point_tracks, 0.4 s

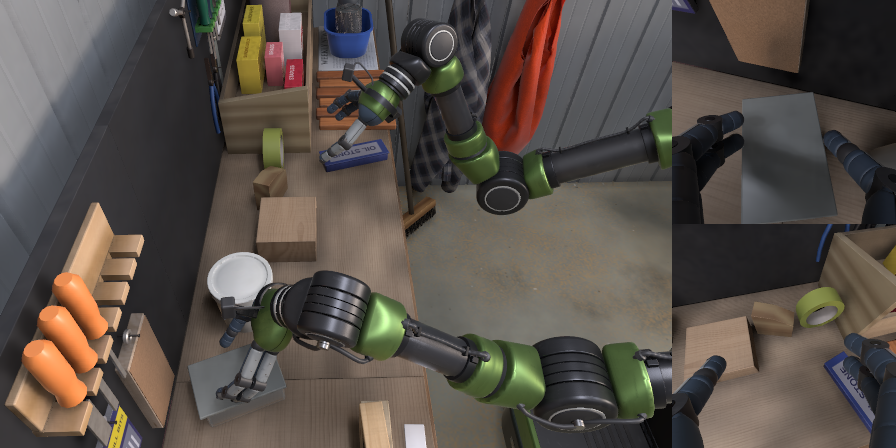R -7 -172 982, -68 36 63, 16 -77 62, 109, tips 0 -64 146, 12 62 147, -12 63 147. L -155 205 758, -62 67 41, -22 -65 73, 73, tips 0 46 146, 12 -45 147, -12 -45 147. Camera 779, -1 -69 -73
0: (378.5, 98.9, 0.906)
1: (325.7, 155.3, 0.942)
2: (336.9, 109.8, 1.021)
3: (0.000, -0.064, 0.146)
4: (0.012, 0.062, 0.147)
5: (-0.012, 0.063, 0.147)
10: (275.6, 314.4, 0.709)
11: (226.7, 338.0, 0.793)
12: (230.9, 392.2, 0.724)
13: (0.000, 0.046, 0.146)
14: (0.012, -0.045, 0.147)
15: (-0.012, -0.045, 0.147)

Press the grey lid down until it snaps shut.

0: (378.3, 99.0, 0.906)
1: (325.6, 155.5, 0.942)
2: (336.8, 109.9, 1.022)
4: (0.012, 0.063, 0.147)
10: (255.7, 319.3, 0.707)
11: (208.2, 351.5, 0.779)
12: (212.1, 394.1, 0.724)
13: (0.000, 0.037, 0.146)
14: (0.012, -0.035, 0.147)
15: (-0.012, -0.036, 0.147)
